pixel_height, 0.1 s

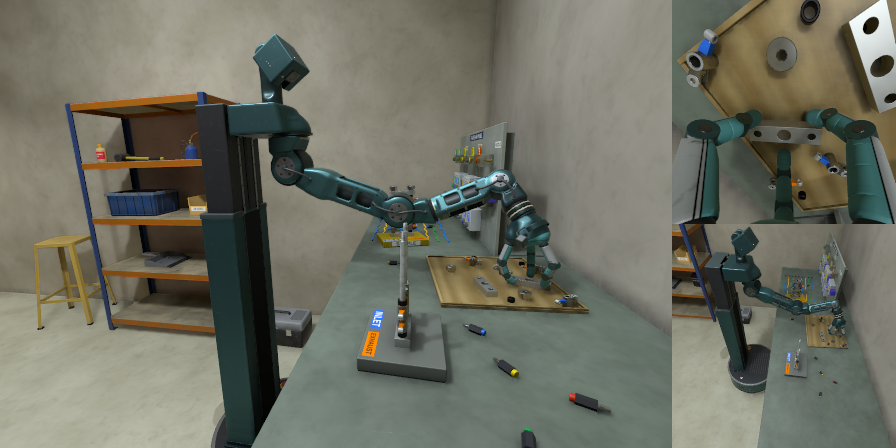R 472 309 752, 11 99 -2, -39 6 92, 60, tips 0 -38 152, 33 19 153, -32 19 153. Base. Camera 342, -1 20 98, 100 3 0

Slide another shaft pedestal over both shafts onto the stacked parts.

R527278028500500500501t500501501i500500500m500500500
